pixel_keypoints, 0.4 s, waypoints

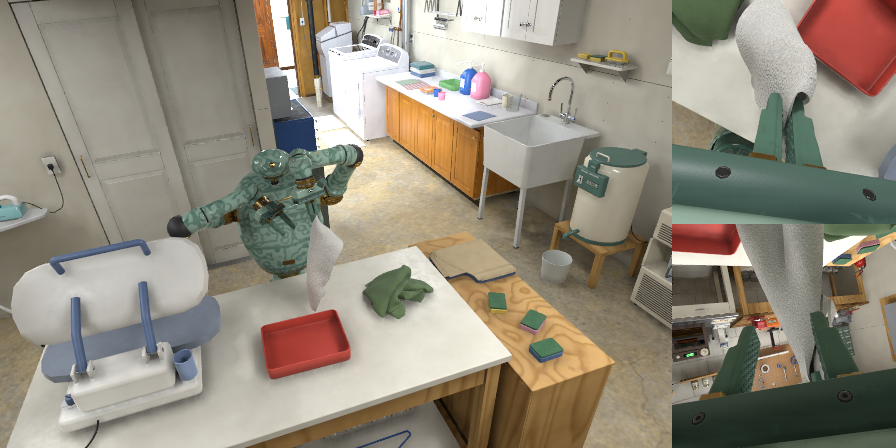R -184 19 1626, 71 67 -20, 61 -45 65, 45. L -76 -20 1542, 23 92 31, -80 36 -48, 5. Base. Camera 1162, -8 -86 -51

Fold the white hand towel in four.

R427462488443499487455487488 L469428487475477488479475485 B500500500
